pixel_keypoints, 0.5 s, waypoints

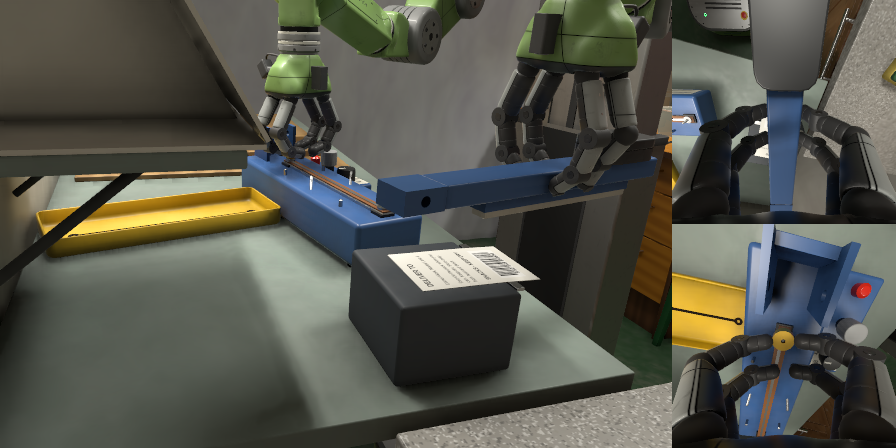R -56 -98 873, -3 95 32, 72 -21 66, 20, tips 18 -18 131, 18 18 130, -18 13 129, -18 -13 129. L 196 -47 535, -5 94 35, 52 32 -79, 29, tips 18 22 146, 18 -23 146, -18 -23 146, -18 22 146. Base. Camera 292, 5 -94 -35

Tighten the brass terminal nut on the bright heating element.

R460277497452401506466400486t500506498i500496499m500496499r500504499 L739212500729426511699412489t500467483i501546472m501546472r501454472 B500500500
